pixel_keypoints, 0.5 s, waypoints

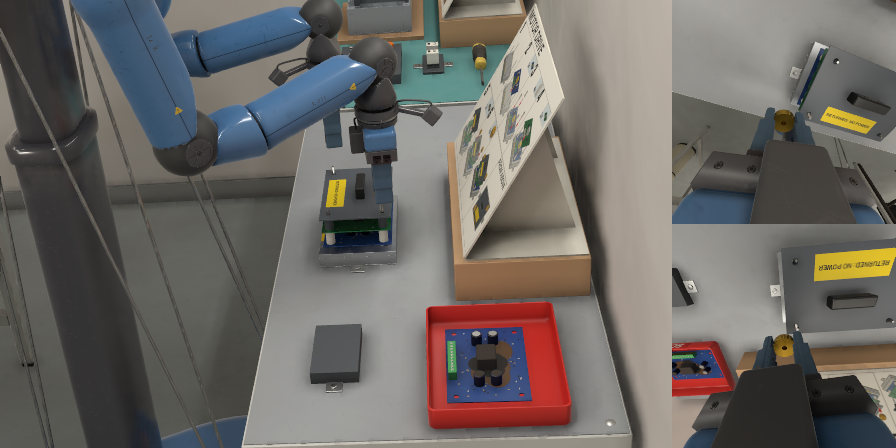R 76 -54 1822, 9 87 48, -5 -48 88, 27. L -5 -158 2020, 9 87 49, 7 49 -87, 27. Base. Camera 987, -9 -87 -49

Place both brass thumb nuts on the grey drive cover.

R537349513544451519540444506 L488298482497395489491388476
